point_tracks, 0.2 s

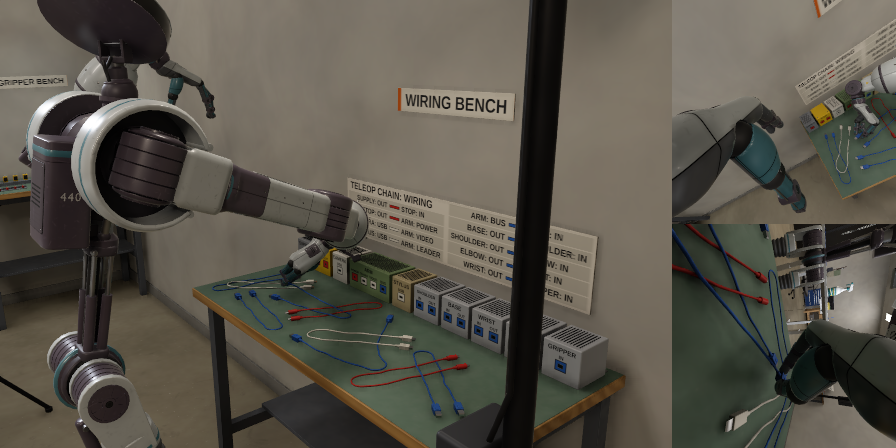R -150 176 1939, -54 58 61, -63 20 -75, 2, tips 22 42 153, 24 74 154, 9 55 80. L -451 -338 1903, 2 96 27, -80 18 -57, 119, tips 21 14 152, 30 -130 154, 6 -130 154. Base. Camera 739, -2 -96 -27
0: (306.7, 258.1, 1.865)
1: (289.7, 278.0, 1.947)
2: (284.9, 279.9, 1.930)
3: (0.022, 0.042, 0.153)
4: (0.024, 0.074, 0.154)
5: (0.009, 0.055, 0.080)
10: (185.4, 73.6, 1.870)
11: (167.3, 115.3, 1.863)
12: (209.4, 111.9, 1.943)
13: (0.021, 0.014, 0.152)
14: (0.030, -0.130, 0.154)
15: (0.006, -0.130, 0.154)
base: (0.000, 0.000, 0.000)

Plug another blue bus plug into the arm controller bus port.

0: (309.4, 256.4, 1.859)
1: (292.7, 276.3, 1.942)
2: (288.1, 278.0, 1.928)
3: (0.022, 0.048, 0.151)
4: (0.025, 0.069, 0.153)
10: (185.4, 73.6, 1.870)
11: (167.3, 115.3, 1.863)
12: (209.4, 111.8, 1.943)
